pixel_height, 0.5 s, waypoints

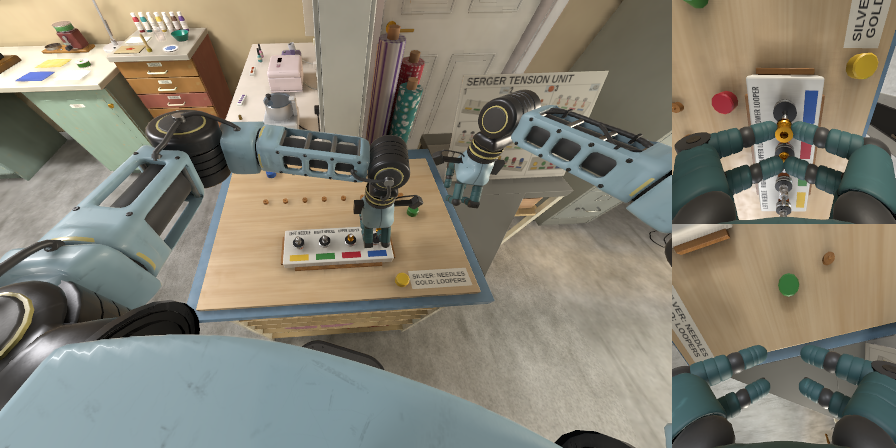R 300 444 374, 0 100 0, 19 0 98, 28, tips 19 -22 109, 19 22 109, -19 22 109, -19 -21 109. L 85 474 284, 0 100 0, 6 0 -100, 9, tips 19 13 109, 19 -13 109, -19 -8 106, -19 8 106. Base. Head 15 57. Camera 560, 0 84 55, 100 0 0

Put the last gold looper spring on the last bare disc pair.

R452196116500500500501t500500500i500500500m500499500r500501500 L369232084500500500491t500497498i500506497m500500500r500500500 B500500500
